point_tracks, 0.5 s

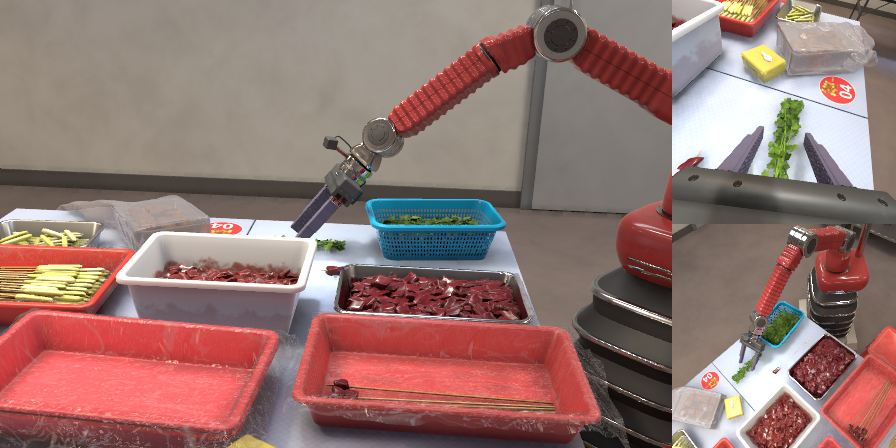R -80 18 1695, -66 73 17, -12 -33 94, 74. Camera 613, 2 -94 -33
0: (334.7, 190.6, 1.674)
1: (300.1, 238.8, 1.651)
2: (296.8, 224.4, 1.739)

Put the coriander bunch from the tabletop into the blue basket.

0: (333.7, 199.5, 1.681)
1: (298.7, 245.6, 1.670)
2: (296.4, 234.7, 1.734)
